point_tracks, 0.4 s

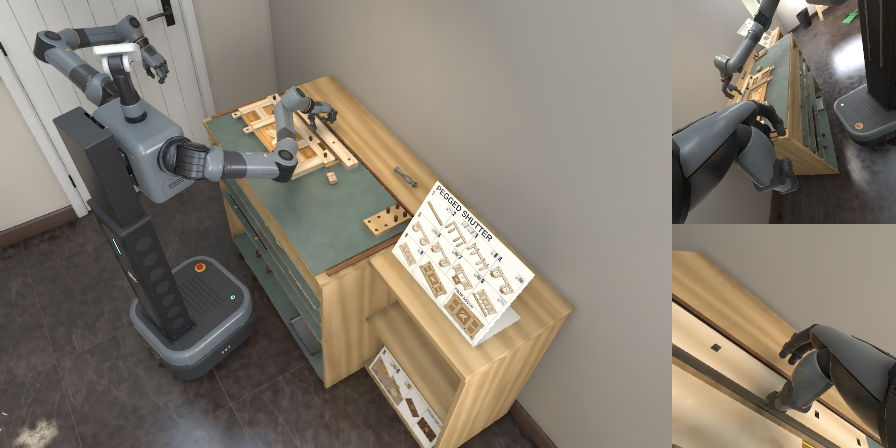R -54 -409 2188, 11 60 79, 84 -48 24, 57, tips 17 10 124, 27 83 124, 6 83 125, -13 40 67. L -722 -583 2192, 1 65 76, -83 -42 36, 20, tips 17 -21 107, 26 -72 109, 6 -44 75, -13 -40 67. Base. Camera 2294, 0 -65 -76
0: (317.6, 98.7, 2.093)
1: (313.6, 126.0, 2.179)
2: (329.7, 117.8, 2.197)
3: (0.017, 0.010, 0.124)
4: (0.027, 0.083, 0.124)
5: (0.006, 0.083, 0.125)
6: (-0.013, 0.040, 0.067)
10: (149.1, 52.9, 2.101)
11: (153.5, 77.6, 2.200)
12: (160.6, 80.8, 2.185)
13: (0.017, -0.021, 0.107)
14: (0.026, -0.072, 0.109)
15: (0.006, -0.044, 0.075)
16: (-0.013, -0.040, 0.067)
base: (0.000, 0.000, 0.000)

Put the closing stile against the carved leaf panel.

0: (317.7, 101.3, 2.103)
1: (314.0, 128.3, 2.190)
2: (330.0, 119.9, 2.208)
5: (0.006, 0.083, 0.124)
6: (-0.013, 0.040, 0.066)
10: (149.1, 52.8, 2.101)
11: (153.5, 77.5, 2.199)
12: (160.5, 80.7, 2.185)
14: (0.026, -0.071, 0.109)
15: (0.006, -0.043, 0.074)
16: (-0.013, -0.041, 0.067)
